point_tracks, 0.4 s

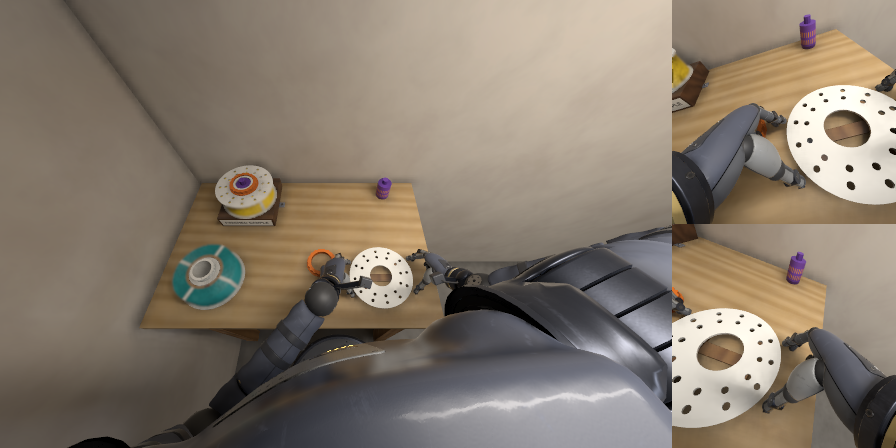R 249 158 713, -37 51 77, 2 -83 56, 94, tips 15 -8 124, 24 101 126, 6 101 125, -10 40 66, -21 40 60. L 40 168 706, 37 47 80, 14 82 -55, 92, tips 15 7 124, 23 -98 127, 6 -101 125, -10 -40 66, -22 -39 59. Base. Head -20 57. Camera 714, 0 -54 -84
0: (440.9, 258.0, 0.620)
1: (416.3, 290.5, 0.681)
2: (410.2, 256.5, 0.745)
3: (0.015, -0.008, 0.124)
4: (0.024, 0.101, 0.126)
5: (0.006, 0.101, 0.125)
6: (-0.010, 0.040, 0.066)
7: (-0.021, 0.040, 0.060)
10: (333.0, 263.6, 0.611)
11: (350.7, 293.8, 0.675)
12: (344.7, 260.0, 0.737)
13: (0.015, 0.007, 0.124)
14: (0.023, -0.098, 0.127)
15: (0.006, -0.101, 0.125)
16: (-0.010, -0.040, 0.066)
17: (-0.022, -0.039, 0.059)
base: (0.000, 0.000, 0.000)
head: (-0.351, 1.002)

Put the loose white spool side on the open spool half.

0: (435.8, 258.3, 0.621)
1: (411.7, 290.7, 0.683)
2: (405.9, 256.8, 0.746)
3: (0.015, -0.008, 0.125)
4: (0.024, 0.102, 0.126)
6: (-0.011, 0.040, 0.066)
10: (338.0, 263.7, 0.613)
11: (355.5, 294.0, 0.677)
12: (349.0, 259.9, 0.740)
14: (0.024, -0.105, 0.124)
15: (0.006, -0.102, 0.126)
17: (-0.021, -0.039, 0.059)
